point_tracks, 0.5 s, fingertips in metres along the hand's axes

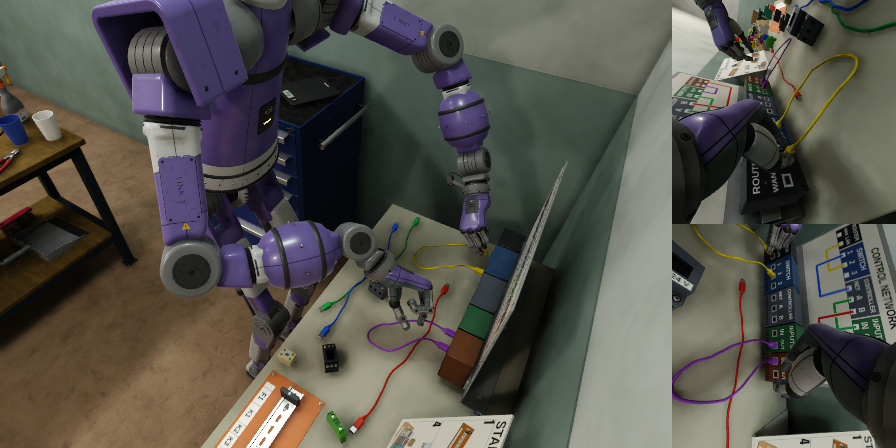R 158 200 856, 14 97 19, 96 -18 22, 7, tips 15 31 124, 16 62 125, 7 44 74, -10 40 66. L 376 62 1082, 46 81 36, 52 -57 63, 1, tips 15 -35 124, 16 -58 125, 7 -45 63, -10 -43 55. Base. Camera 1526, 2 -71 -70
0: (405.7, 264.6, 0.833)
1: (406.3, 322.1, 0.853)
2: (418.4, 319.0, 0.859)
3 thumb: (0.015, 0.031, 0.124)
4 index: (0.016, 0.062, 0.125)
5 middle: (0.007, 0.044, 0.074)
6 ring: (-0.010, 0.040, 0.066)
10: (464.4, 208.6, 1.039)
11: (481.8, 244.4, 1.088)
12: (479.3, 249.5, 1.075)
13 thumb: (0.015, -0.035, 0.124)
14 index: (0.016, -0.058, 0.125)
15 middle: (0.007, -0.045, 0.063)
16 ring: (-0.010, -0.043, 0.055)
base: (0.000, 0.000, 0.000)

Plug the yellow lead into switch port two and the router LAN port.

4 index: (0.015, 0.063, 0.125)
5 middle: (0.006, 0.044, 0.074)
6 ring: (-0.010, 0.040, 0.065)
10: (466.2, 209.4, 1.037)
11: (483.4, 245.3, 1.087)
12: (481.1, 250.1, 1.074)
13 thumb: (0.017, -0.049, 0.120)
14 index: (0.018, -0.045, 0.121)
15 middle: (0.006, -0.045, 0.064)
16 ring: (-0.010, -0.044, 0.055)
